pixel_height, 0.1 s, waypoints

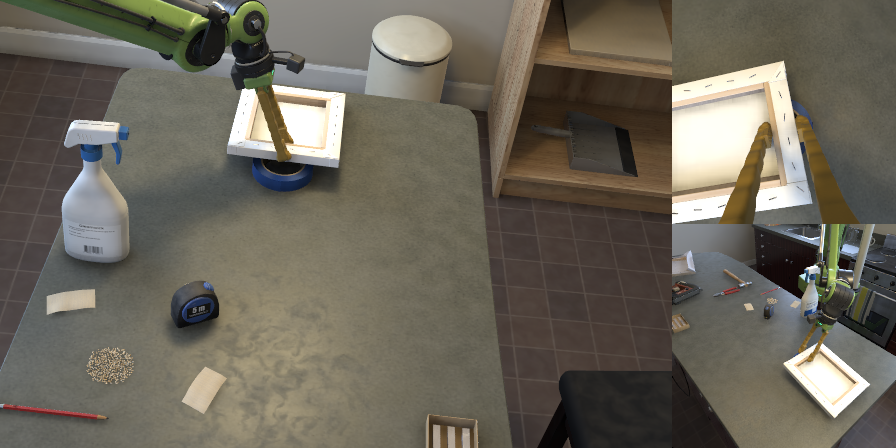R 34 1272 1591, 36 92 -14, -6 -13 -99, 35. Camera 1336, 7 67 74, 99 -10 0

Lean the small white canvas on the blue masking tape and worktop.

R283148058501500500465
